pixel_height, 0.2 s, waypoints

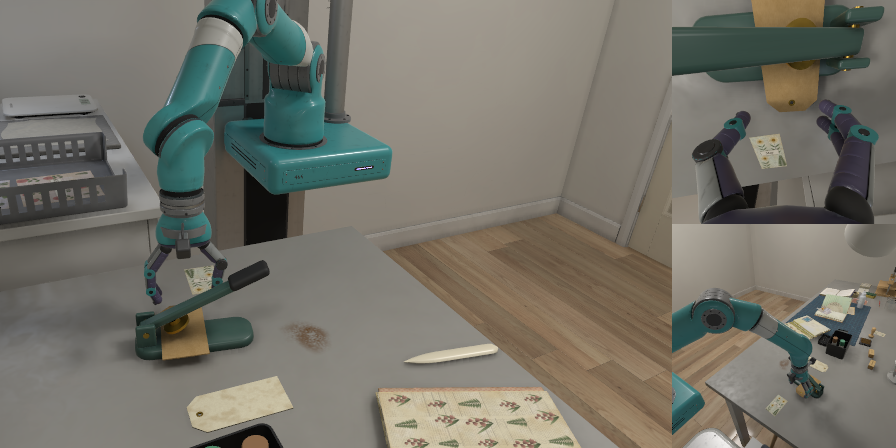R -186 461 684, 2 100 -7, -96 0 -28, 69, tips 0 -42 122, 10 41 123, -10 41 123. Camera 506, 3 44 90, 100 -7 0

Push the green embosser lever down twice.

R186262086499500500501t500499500i500501500m500501500
